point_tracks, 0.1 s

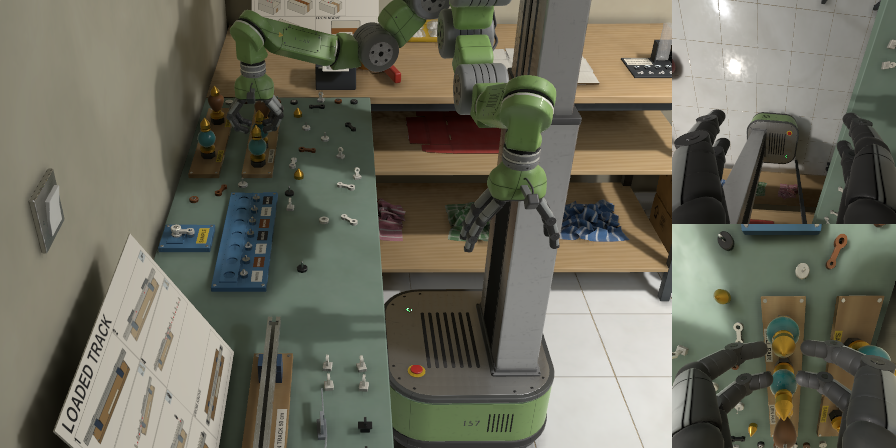R -194 -229 1998, 0 83 55, -100 1 -1, 31, tips 18 -23 131, 18 24 131, -18 21 130, -18 -21 130. L 300 23 1414, 0 83 56, -100 4 -5, 126, tips 18 74 147, 18 -74 147, -18 -74 147, -18 74 147. Base. Camera 1016, -1 -83 -56
0: (253.1, 83.7, 1.931)
1: (266.3, 129.1, 1.998)
2: (245.4, 129.3, 1.997)
3: (0.018, -0.023, 0.131)
4: (0.018, 0.024, 0.131)
5: (-0.018, 0.021, 0.130)
6: (-0.018, -0.021, 0.130)
10: (516.9, 176.7, 1.347)
11: (466.8, 238.2, 1.410)
12: (550.1, 234.8, 1.417)
13: (0.018, 0.074, 0.147)
14: (0.018, -0.074, 0.147)
15: (-0.018, -0.074, 0.147)
16: (-0.018, 0.074, 0.147)
base: (0.000, 0.000, 0.000)

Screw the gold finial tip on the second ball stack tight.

0: (253.0, 83.7, 1.931)
1: (265.8, 129.1, 1.998)
2: (245.6, 129.4, 1.997)
4: (0.018, 0.023, 0.131)
5: (-0.018, 0.021, 0.131)
6: (-0.018, -0.022, 0.130)
10: (516.7, 176.7, 1.347)
11: (466.7, 238.2, 1.410)
12: (550.0, 234.8, 1.417)
